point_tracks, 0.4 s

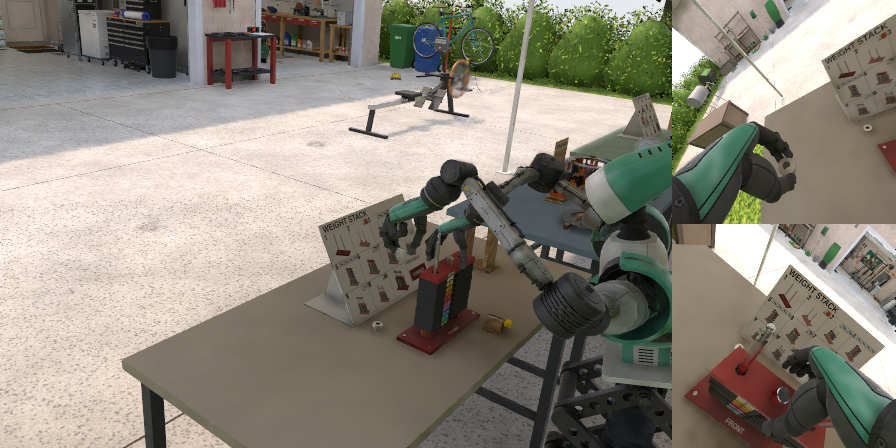R 300 98 1683, -5 96 29, -84 -20 51, 81, tips 15 -1 124, 21 94 125, 4 95 125, -13 95 122, -28 95 107. L 149 52 1367, -6 93 37, 91 20 -37, 20, tips 15 -30 124, 24 -64 126, 6 -65 125, -10 -43 56, -22 -42 51. Base. Camera 907, 5 -93 -37
0: (449.9, 216.6, 1.648)
1: (462.5, 263.2, 1.657)
2: (428.3, 254.6, 1.708)
3: (0.015, -0.001, 0.124)
4: (0.021, 0.094, 0.125)
5: (0.004, 0.095, 0.125)
6: (-0.013, 0.095, 0.122)
7: (-0.028, 0.095, 0.107)
10: (407.6, 195.5, 1.323)
11: (410.8, 248.6, 1.360)
12: (393.7, 244.7, 1.374)
13: (0.015, -0.030, 0.124)
14: (0.024, -0.064, 0.126)
15: (0.006, -0.065, 0.125)
16: (-0.010, -0.043, 0.056)
17: (-0.022, -0.042, 0.051)
base: (0.000, 0.000, 0.000)

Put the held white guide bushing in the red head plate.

0: (455.3, 179.0, 1.627)
1: (468.1, 226.2, 1.639)
2: (433.0, 218.7, 1.688)
4: (0.021, 0.095, 0.125)
6: (-0.012, 0.095, 0.122)
7: (-0.028, 0.096, 0.106)
10: (408.6, 194.9, 1.326)
11: (408.6, 247.1, 1.366)
12: (397.7, 244.6, 1.375)
13: (0.015, -0.039, 0.121)
14: (0.024, -0.059, 0.124)
15: (0.006, -0.059, 0.123)
17: (-0.021, -0.041, 0.052)
